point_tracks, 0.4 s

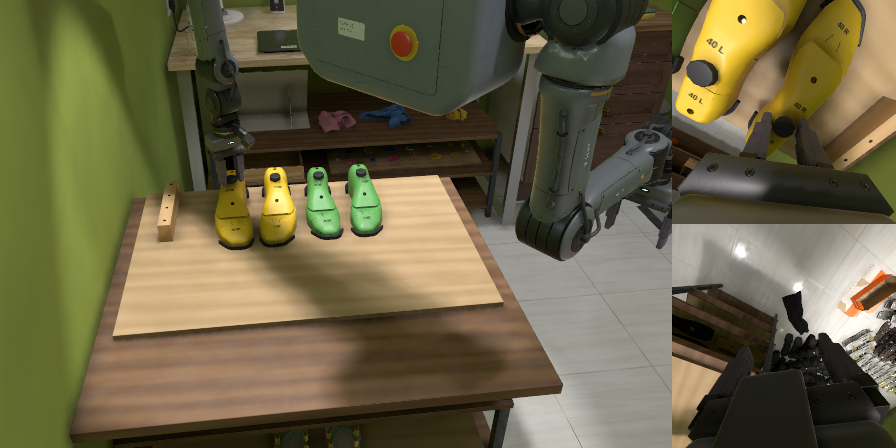R 607 14 1293, 1 83 55, 73 37 -57, 94. L -263 -116 1600, 1 84 55, -84 31 -46, 35. Base. Camera 892, -1 -83 -55
0: (650.4, 178.3, 1.227)
1: (607.3, 219.6, 1.326)
2: (663.5, 240.9, 1.260)
10: (225.5, 133.1, 1.534)
11: (220.2, 179.8, 1.587)
12: (240.2, 173.8, 1.612)
base: (0.000, 0.000, 0.000)

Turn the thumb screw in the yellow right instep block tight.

10: (225.4, 133.0, 1.534)
11: (226.6, 177.8, 1.595)
12: (233.9, 175.6, 1.605)
